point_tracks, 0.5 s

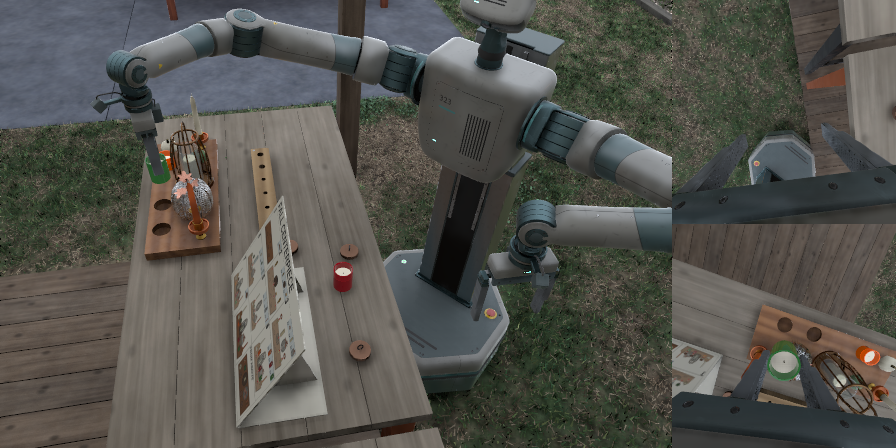R -458 -155 1323, 0 72 70, -36 -65 67, 49. L 372 188 1135, 0 73 68, -99 10 -11, 128. Base. Camera 1065, 2 -72 -70
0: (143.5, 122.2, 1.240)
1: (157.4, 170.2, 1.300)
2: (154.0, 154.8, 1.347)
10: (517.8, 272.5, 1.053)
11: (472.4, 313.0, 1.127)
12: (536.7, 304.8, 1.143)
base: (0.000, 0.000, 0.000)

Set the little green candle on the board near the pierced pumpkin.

0: (141.2, 165.4, 1.309)
1: (153.7, 208.0, 1.372)
2: (150.9, 194.2, 1.412)
10: (518.2, 272.2, 1.053)
11: (472.8, 312.7, 1.128)
12: (537.1, 304.3, 1.143)
